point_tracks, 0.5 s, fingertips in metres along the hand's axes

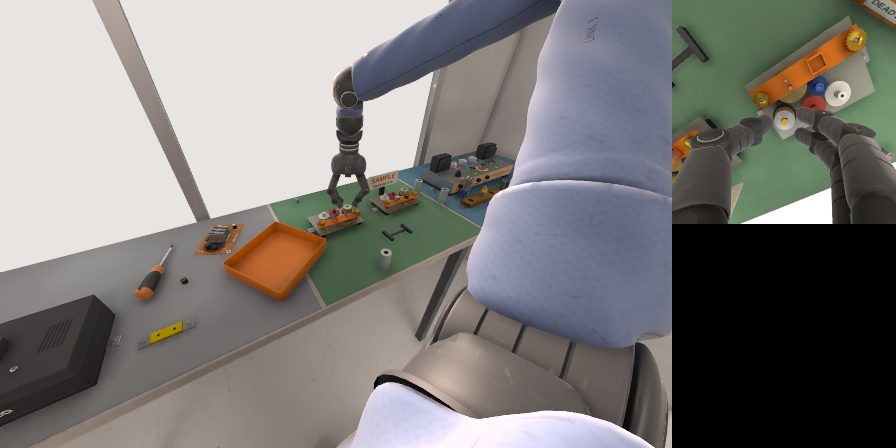R 41 -82 794, 1 79 61, -99 -7 10, 29, tips 0 -26 177, 15 25 178, -15 25 178. Base. Head -40 37. Camera 487, 0 -80 -61
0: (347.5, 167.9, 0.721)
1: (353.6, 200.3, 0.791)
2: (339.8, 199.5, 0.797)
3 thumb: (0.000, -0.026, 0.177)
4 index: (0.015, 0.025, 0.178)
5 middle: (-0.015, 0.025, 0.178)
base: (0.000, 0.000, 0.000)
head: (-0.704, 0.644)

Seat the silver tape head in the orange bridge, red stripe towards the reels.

0: (324.8, 158.6, 0.739)
1: (331.5, 191.0, 0.810)
2: (320.7, 190.4, 0.814)
3 thumb: (0.000, -0.023, 0.177)
4 index: (0.015, 0.022, 0.178)
5 middle: (-0.015, 0.021, 0.178)
base: (0.000, 0.000, 0.001)
head: (-0.703, 0.644)
